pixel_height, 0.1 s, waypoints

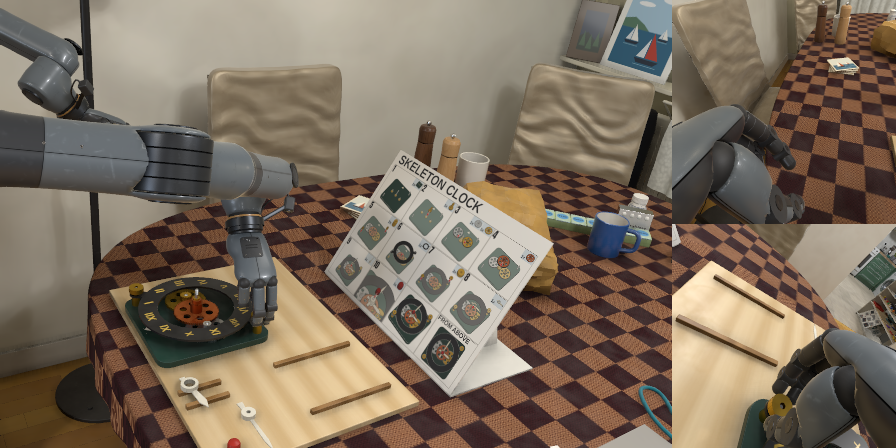R -58 670 990, 2 100 -1, 32 -1 -95, 21, tips 17 28 123, 25 66 124, 6 66 125, -13 42 57. L -366 561 1308, 45 84 -29, -40 -10 -91, 13, tips 16 -26 123, 25 -67 125, 6 -43 74, -13 -40 67. Base. Camera 736, 5 44 90, 99 -11 0

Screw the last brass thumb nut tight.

R258310067498445501510t500495500i500505500m500506499r500499505 L126164175499500500501t500500500i499500500m500499499r500500500 B500500500
